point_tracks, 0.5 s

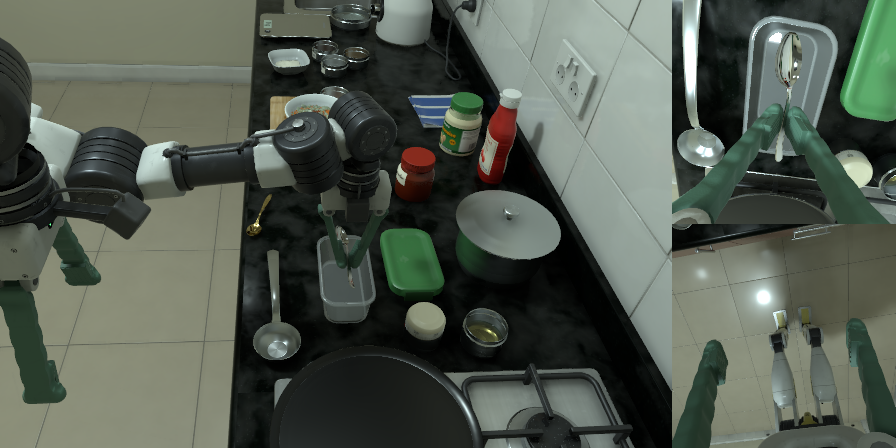R -261 100 559, -6 75 66, 8 67 -74, 124. L 20 54 947, -6 75 66, 100 -1 10, 4. Camera 765, 6 -75 -66
0: (26.7, 236.2, 0.480)
1: (81.8, 272.9, 0.613)
2: (41.4, 393.4, 0.506)
10: (353.2, 199.3, 0.868)
11: (354.5, 256.1, 0.949)
12: (339.9, 256.3, 0.946)

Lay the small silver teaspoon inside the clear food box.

0: (26.7, 236.2, 0.480)
1: (81.9, 272.8, 0.613)
2: (41.4, 393.3, 0.506)
10: (347.2, 205.6, 0.874)
11: (353.6, 260.6, 0.955)
12: (340.8, 261.4, 0.954)
